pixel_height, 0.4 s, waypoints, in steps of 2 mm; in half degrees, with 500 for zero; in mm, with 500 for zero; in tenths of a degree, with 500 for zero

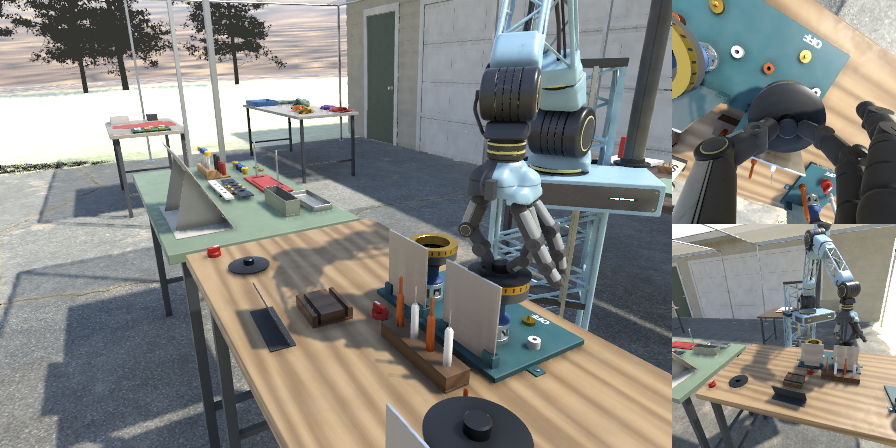R 276 329 734, 2 100 -1, 78 -2 -62, 21, tips 0 -19 175, 30 95 176, 0 26 178, -30 103 174. Base. Camera 1362, -1 33 94, 100 3 0

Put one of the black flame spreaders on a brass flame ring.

R497257516500500500485t500518492i500500500m500469487r500506496 B500500500
